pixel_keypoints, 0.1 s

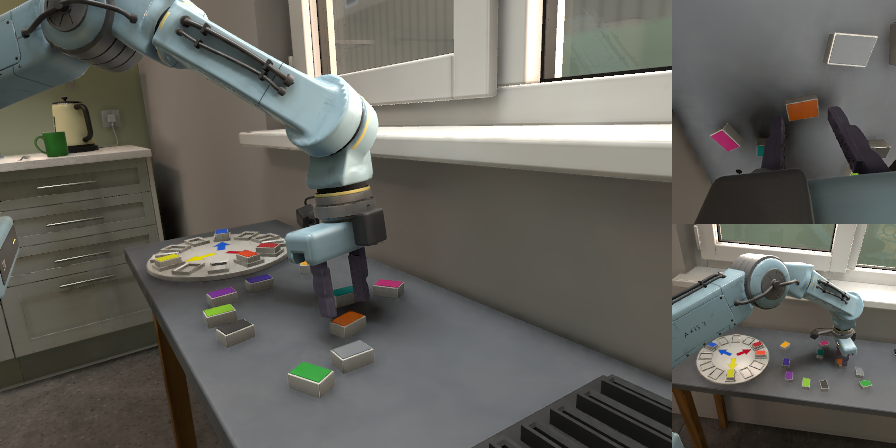R 25 78 533, 16 98 15, -69 22 -69, 44. Camera 245, -7 -97 -24

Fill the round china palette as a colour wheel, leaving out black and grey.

R506460505
